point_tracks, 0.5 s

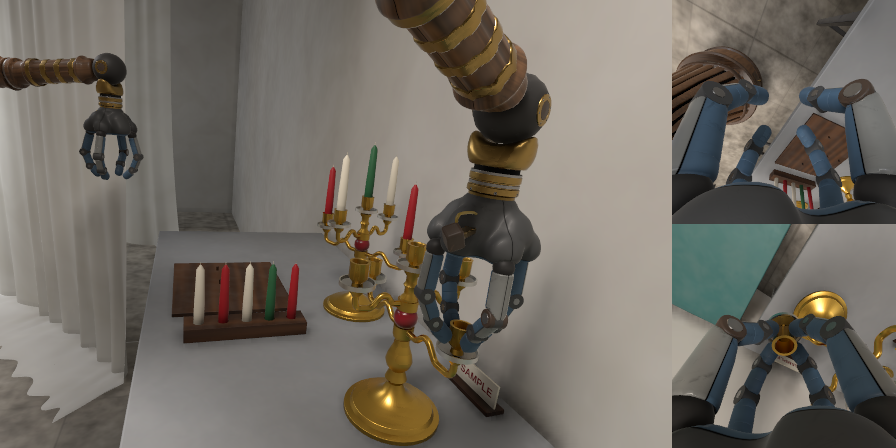R 165 138 540, -12 96 24, -15 -26 96, 26, tips 0 -22 179, 23 0 180, 0 23 179, -23 1 180. L -649 -152 1191, -11 97 24, -5 -24 97, 59, tips 0 40 179, 39 0 179, 0 -39 179, -39 0 179. Camera 468, 11 -97 -24
0: (479.9, 241.3, 0.511)
1: (468.9, 337.5, 0.518)
2: (453.4, 319.9, 0.562)
3: (0.000, -0.022, 0.179)
4: (0.023, 0.000, 0.180)
5: (0.000, 0.023, 0.179)
6: (-0.023, 0.001, 0.180)
10: (110.3, 128.5, 1.163)
11: (117.6, 169.1, 1.230)
12: (104.5, 172.4, 1.153)
13: (0.000, 0.040, 0.179)
14: (0.039, 0.000, 0.179)
15: (0.000, -0.039, 0.179)
16: (-0.039, 0.000, 0.179)

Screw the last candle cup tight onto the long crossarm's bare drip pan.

0: (479.6, 241.7, 0.512)
1: (455.2, 331.7, 0.530)
2: (466.1, 326.0, 0.550)
3: (0.000, -0.013, 0.173)
4: (0.008, 0.001, 0.171)
5: (0.000, 0.005, 0.171)
6: (-0.007, 0.000, 0.171)
10: (110.3, 128.7, 1.163)
11: (117.6, 169.3, 1.230)
12: (104.5, 172.6, 1.153)
13: (0.000, 0.041, 0.179)
